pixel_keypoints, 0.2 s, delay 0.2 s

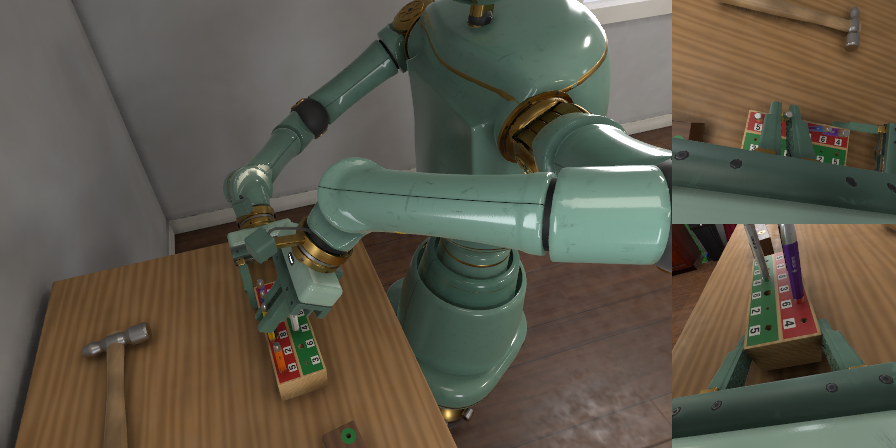R -99 117 725, 31 88 -36, -95 25 -21, 70. L -89 123 562, -53 72 44, -32 -65 69, 7. Camera 620, -4 -71 -70

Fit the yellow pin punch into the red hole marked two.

R423508499463592498417612501 L479551514432635509434653517
